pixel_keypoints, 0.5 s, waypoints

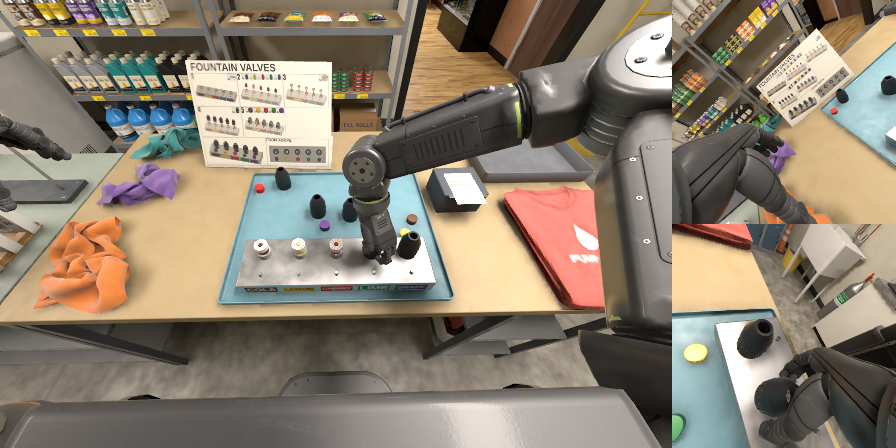R 82 41 520, -15 37 92, 49 83 -26, 55, tips 13 6 104, 19 73 105, 5 73 105, -9 34 55, -18 33 50. L -409 -65 322, 0 60 80, 3 80 -60, 81, tips 13 10 103, 18 -89 104, 3 -89 105, -11 -90 102, -24 -88 86. Base. Head -1 53. Camera 527, 0 -60 -80

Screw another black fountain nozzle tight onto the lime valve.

R556495500529509496543544504t500509500i501492500m501495500r500500499l501500499 L107285500 B500500500
